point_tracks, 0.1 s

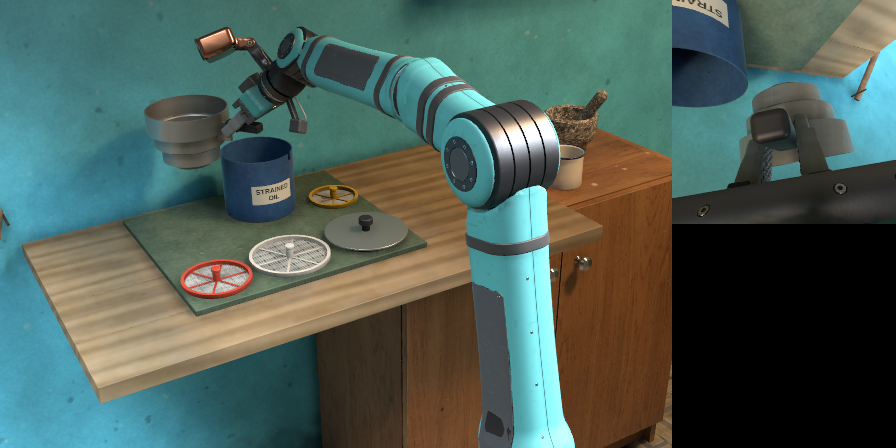R -191 -180 1721, -63 48 61, -46 41 -79, 22. Base. Camera 827, -4 -90 -44
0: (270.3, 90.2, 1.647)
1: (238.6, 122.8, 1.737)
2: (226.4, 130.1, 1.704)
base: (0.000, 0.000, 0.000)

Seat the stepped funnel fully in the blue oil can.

0: (301.3, 72.3, 1.670)
1: (264.0, 107.5, 1.749)
2: (258.9, 110.8, 1.733)
